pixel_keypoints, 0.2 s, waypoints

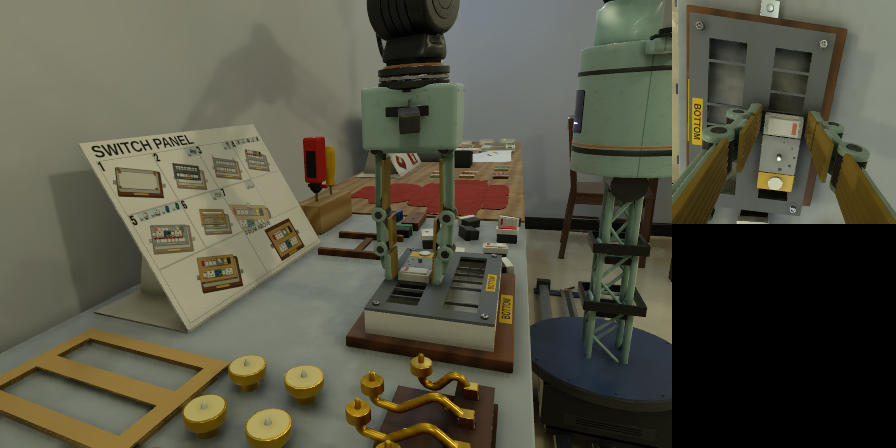R 111 54 631, 5 96 27, -93 -5 37, 54. Base. Camera 304, -5 -96 -26

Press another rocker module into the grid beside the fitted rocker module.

R576430500603558500552551500 B500500500
